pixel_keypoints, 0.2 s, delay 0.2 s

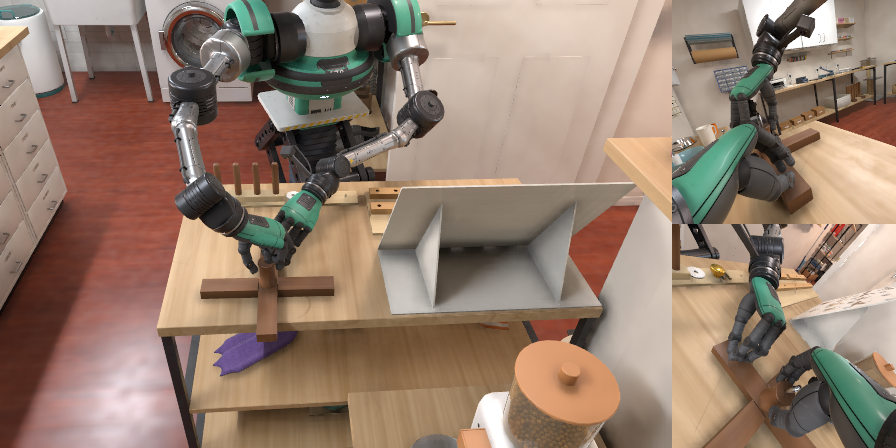R -134 77 1028, -3 79 61, 91 -23 34, 32, tips 15 23 124, 23 69 126, 6 70 125, -10 41 66, -21 39 59. L -140 43 1126, -57 79 22, 11 -20 97, 4, tips 15 -38 124, 24 -57 125, 6 -57 125, -10 -40 66, -22 -39 59. Base. Camera 757, 3 -80 -61

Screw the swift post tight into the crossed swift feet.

R426485500419564503440557497t500504500i500497500m500494500r500500499l499500500 L464466504435530511431537498t494516502i500501500m500500500r500500500l500500500 B500500500
